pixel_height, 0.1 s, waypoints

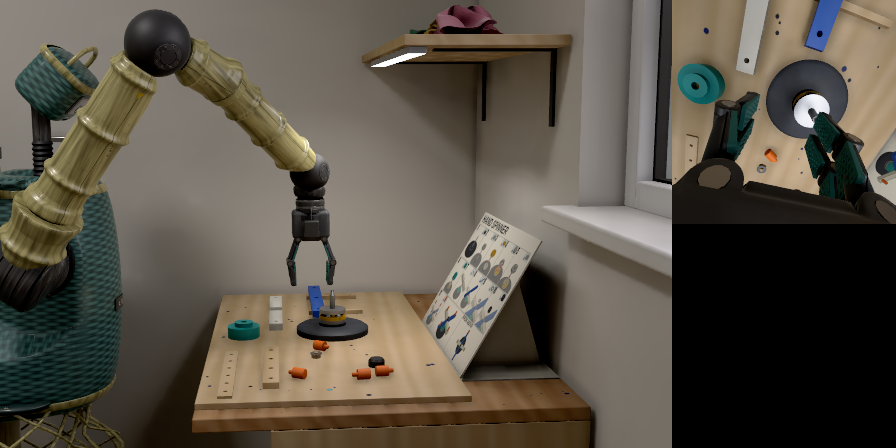R -56 380 1863, 1 100 0, 100 -1 8, 67. Camera 519, 0 14 99, 100 1 0

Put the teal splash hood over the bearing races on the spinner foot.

R274291110500500501493
